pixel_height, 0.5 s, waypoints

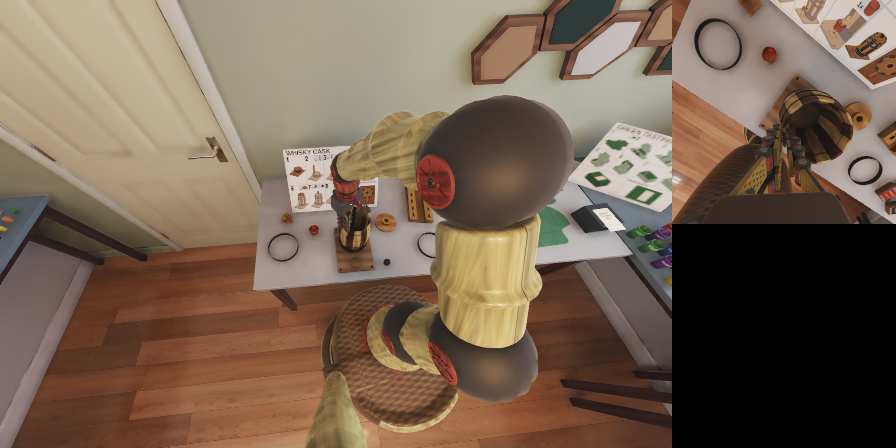R 38 713 405, 3 100 -6, 72 2 70, 6. Base. Camera 946, 0 87 50, 100 0 0

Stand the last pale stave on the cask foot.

R346229202499500499494 B500500500
